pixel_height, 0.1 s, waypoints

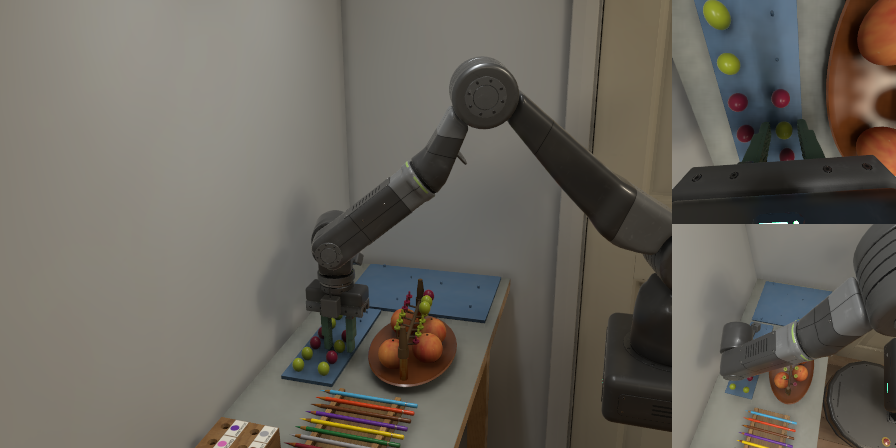R -26 679 1204, 0 100 0, 93 0 -36, 34. Camera 703, -2 34 94, 100 5 0

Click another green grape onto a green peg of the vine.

R339342026500500500466
